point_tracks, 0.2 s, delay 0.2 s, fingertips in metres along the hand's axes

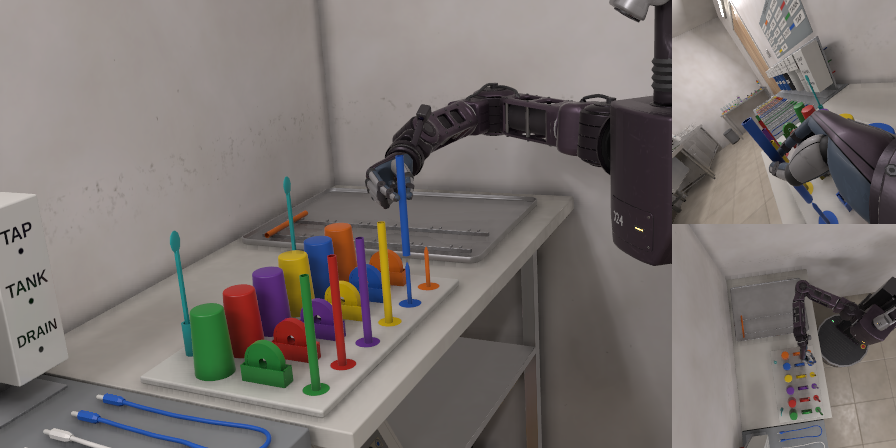R 99 -44 1366, 30 55 -78, -95 18 -25, 2, tips 13 27 104, 14 47 105, 6 37 55, -8 35 49, -18 34 44. Base. Camera 555, -9 -95 -29
0: (372.9, 156.7, 1.460)
1: (405.6, 193.4, 1.369)
2: (392.2, 195.8, 1.364)
3 thumb: (0.013, 0.027, 0.104)
4 index: (0.014, 0.047, 0.105)
5 middle: (0.006, 0.037, 0.055)
6 ring: (-0.008, 0.035, 0.049)
7 little: (-0.018, 0.034, 0.044)
base: (0.000, 0.000, 0.000)

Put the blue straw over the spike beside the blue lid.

0: (373.9, 166.0, 1.465)
1: (406.0, 203.4, 1.374)
2: (393.9, 205.6, 1.369)
3 thumb: (0.014, 0.035, 0.102)
4 index: (0.015, 0.039, 0.102)
6 ring: (-0.008, 0.035, 0.048)
